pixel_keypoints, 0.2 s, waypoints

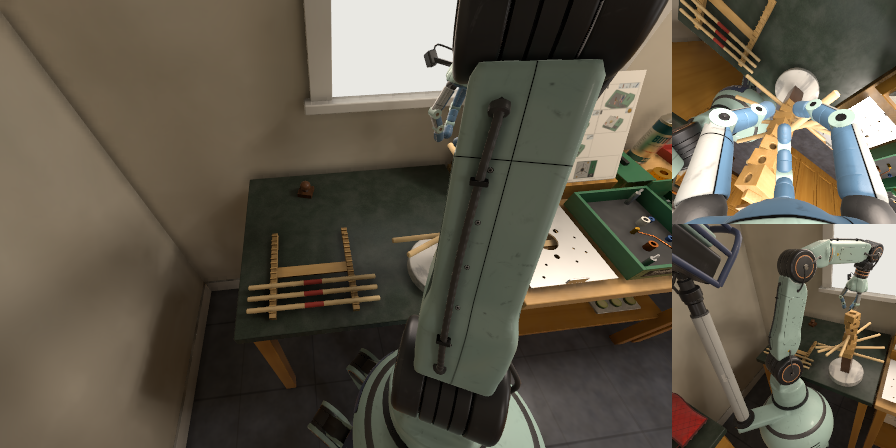R 224 -176 573, -16 76 63, 94 -7 32, 24, tips 0 -20 146, 17 10 146, -17 10 147. Base. Head -52 51. Camera 682, 0 -63 -78

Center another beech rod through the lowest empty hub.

R606274511576374504595371513t500500500i499500500m500500500
